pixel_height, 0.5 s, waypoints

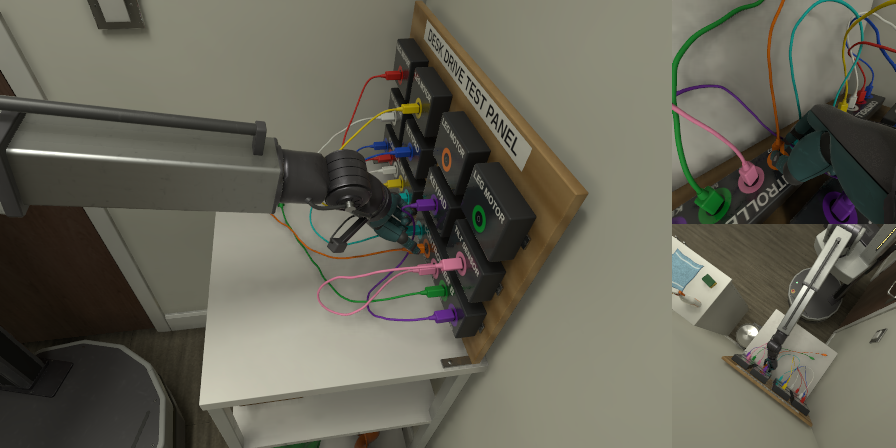R 157 552 478, 80 55 -23, -15 56 82, 0, tips 21 41 119, 15 64 123, 7 33 70, -8 29 65, -17 31 56. Base. Camera 644, 2 72 69, 100 -2 0

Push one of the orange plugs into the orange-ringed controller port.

R420246093500500499501t500532481i508459481m500500500r500501499l501500501 B500500500
